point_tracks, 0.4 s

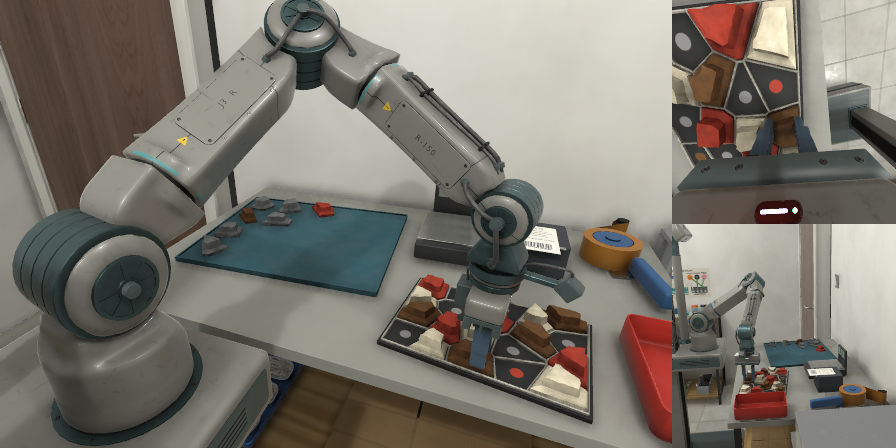R 214 187 586, 1 90 43, -50 37 -78, 28. Base. Camera 455, -1 -90 -43
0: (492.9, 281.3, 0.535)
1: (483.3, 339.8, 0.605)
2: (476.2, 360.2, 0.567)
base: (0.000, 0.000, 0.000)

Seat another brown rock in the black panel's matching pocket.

0: (493.0, 281.8, 0.535)
1: (484.3, 337.6, 0.610)
2: (475.3, 363.6, 0.563)
